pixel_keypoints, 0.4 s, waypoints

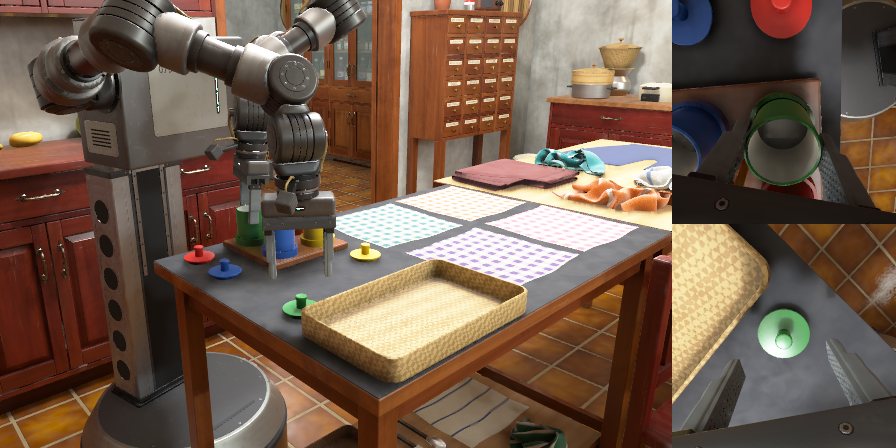R -57 71 909, 1 95 30, -99 4 -9, 75. L -182 -21 1204, -7 96 27, -40 -27 87, 59. Base. Camera 418, -1 -95 -30

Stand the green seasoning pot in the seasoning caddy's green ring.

R461456500 L416407503409485499418498506 B500500500
